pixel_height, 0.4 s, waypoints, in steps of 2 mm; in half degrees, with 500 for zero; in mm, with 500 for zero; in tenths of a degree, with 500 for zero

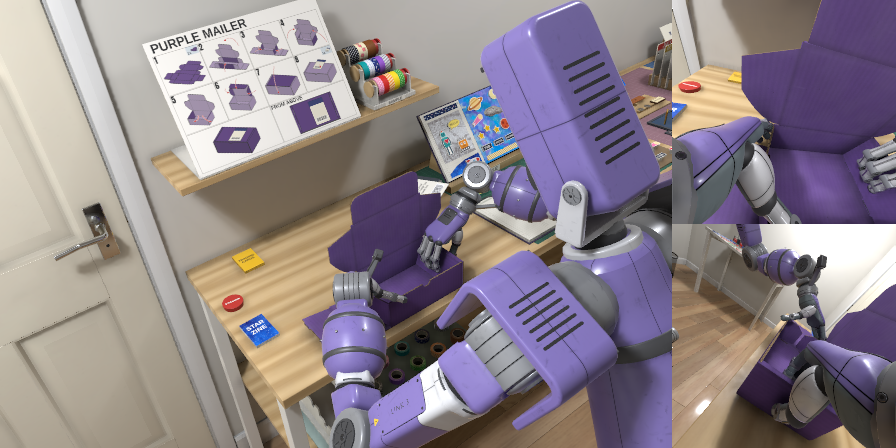R 145 896 1097, -12 99 -7, -82 -14 -55, 24, tips 14 27 124, 20 66 125, 5 67 125, -12 68 121. L -9 882 1005, 59 71 39, 69 -19 -70, 96, tips 15 32 111, 21 -125 111, 4 -126 112, -12 -126 108. Base. Camera 1736, -7 56 82, 99 12 0

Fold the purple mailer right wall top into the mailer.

R441266415513500480490t501502500i500503500m500503500r500501500 L378293423502501503500t488486506i501503501m500500500r500500500 B500500500
